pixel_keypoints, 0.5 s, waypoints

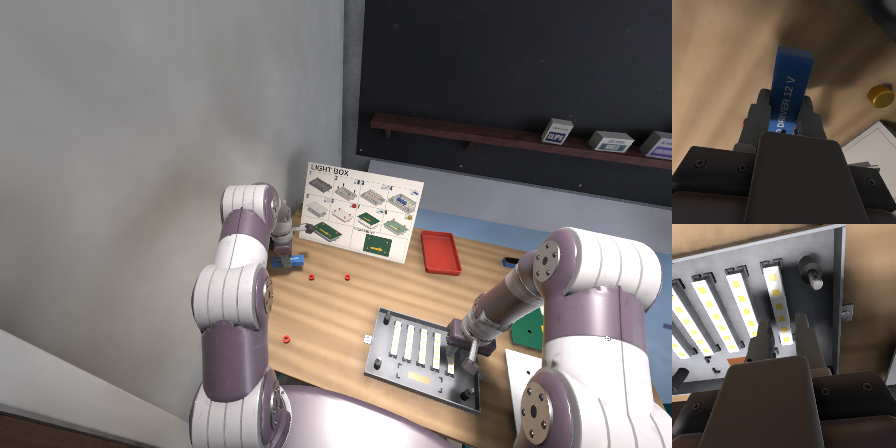R 321 341 705, -2 71 70, 95 23 -21, 25. L -167 124 914, 0 71 71, -10 -70 71, 29. Base. Camera 790, 0 -72 -70

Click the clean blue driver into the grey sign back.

R698682449658702456676712460 L461531456468561453460572466 B500500500
